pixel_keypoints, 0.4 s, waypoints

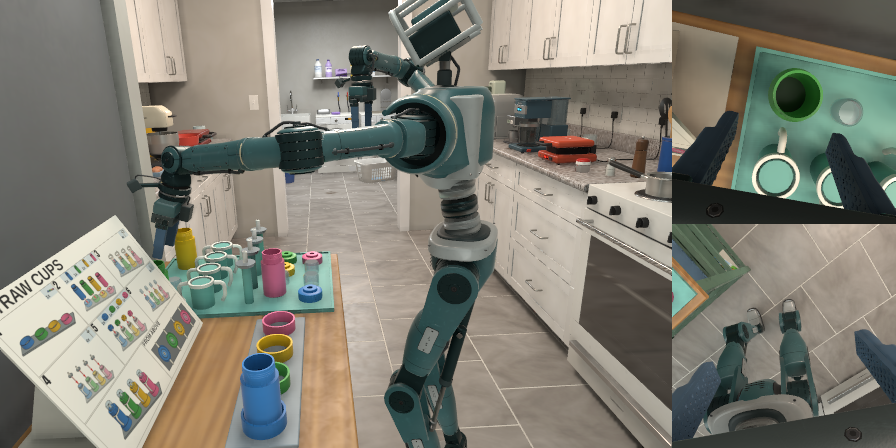R 84 -320 1500, 4 95 30, 39 -29 87, 110. L -395 52 1070, -27 92 29, -1 -30 95, 72. Base. Camera 522, -3 -95 -30

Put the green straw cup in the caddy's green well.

R524293500 L325466513322527511310548512 B500500500
